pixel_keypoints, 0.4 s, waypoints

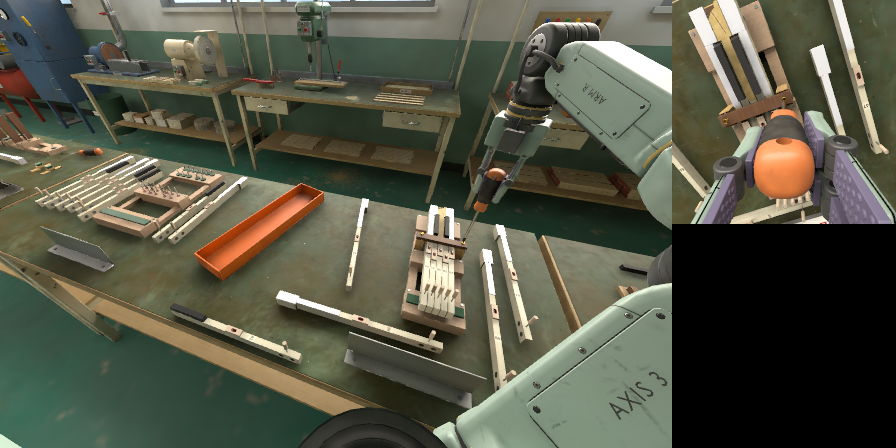R 335 -79 538, 0 75 66, 76 43 -49, 31. Base. Camera 539, 0 -76 -66

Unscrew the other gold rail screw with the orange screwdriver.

R679364493650439499656454487 B500500500
